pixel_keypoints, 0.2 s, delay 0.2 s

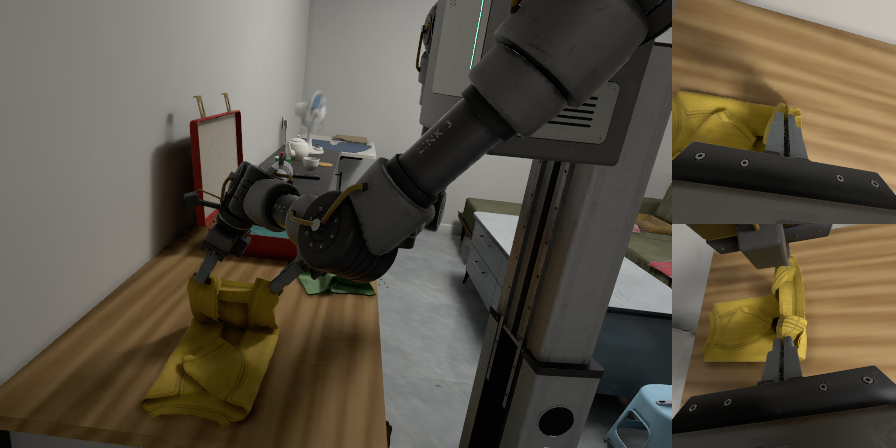R -114 118 876, -74 65 14, -9 -32 94, 2. L -259 99 877, -52 80 29, 7 -30 95, 4. Base. Camera 520, 10 -95 -31

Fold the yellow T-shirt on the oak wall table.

R486529500440594497441584503 L395501500368571497366577503
